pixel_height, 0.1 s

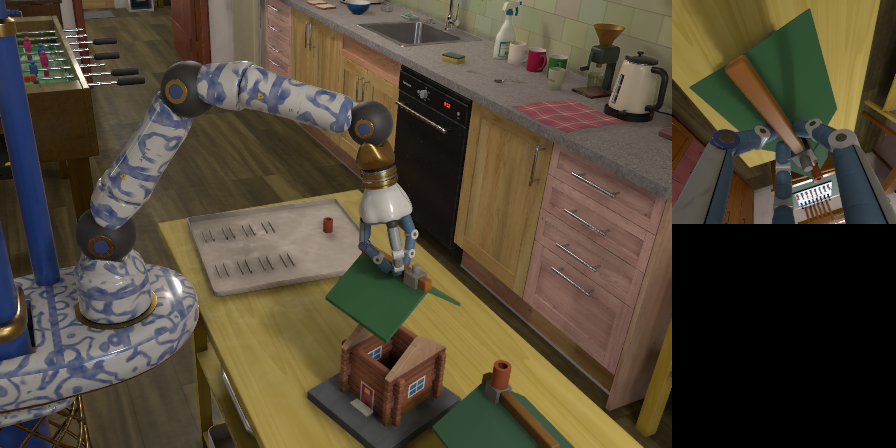R 124 616 1000, 22 96 -16, 91 -26 -32, 17, tips 0 -15 145, 18 10 147, -13 6 145. Base. Camera 900, 2 47 88, 100 -4 0

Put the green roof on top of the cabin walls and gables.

R397288255500498499485t500502499i490495496m504500499 B500500500
